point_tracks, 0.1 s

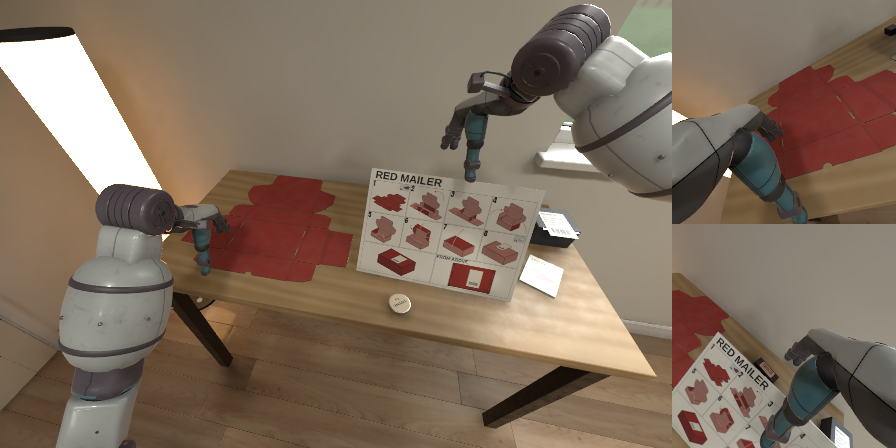R 281 -153 592, 0 73 69, -1 -69 73, 119, tips 21 -14 152, 30 130 154, 6 130 155. L -317 59 679, 0 73 68, 0 68 -73, 119, tips 21 14 152, 30 -130 154, 6 -130 154. Base. Head 0 43. Camera 1412, 0 -73 -68
0: (478.1, 100.9, 0.510)
1: (469.7, 172.6, 0.542)
2: (448.1, 142.1, 0.643)
3: (0.021, -0.014, 0.152)
4: (0.030, 0.130, 0.154)
5: (0.006, 0.130, 0.155)
10: (197.6, 210.5, 0.597)
11: (204.3, 266.9, 0.628)
12: (222.6, 227.1, 0.729)
13: (0.021, 0.014, 0.152)
14: (0.030, -0.130, 0.154)
15: (0.006, -0.130, 0.154)
base: (0.000, 0.000, 0.000)
head: (0.000, 0.751)

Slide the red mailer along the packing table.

0: (477.8, 100.8, 0.510)
1: (469.4, 172.5, 0.542)
2: (447.9, 142.0, 0.643)
10: (197.3, 210.6, 0.597)
11: (204.1, 267.0, 0.628)
12: (222.4, 227.2, 0.730)
base: (-0.008, 0.036, -0.015)
head: (0.001, 0.752)
